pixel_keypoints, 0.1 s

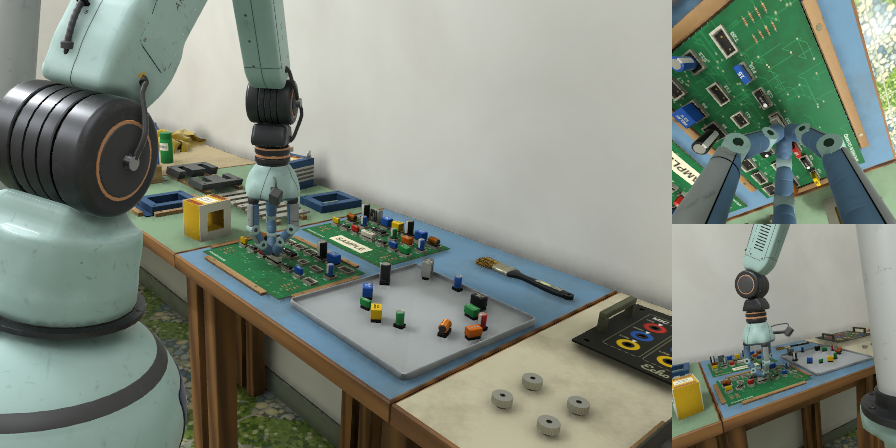R -112 38 1062, -3 95 31, -93 -14 33, 0, tips 0 -8 148, 6 4 147, -8 5 147. Base. Camera 411, 3 -95 -31

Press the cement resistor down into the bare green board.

R436439502440538503432537501t500505497i495497497m505497497
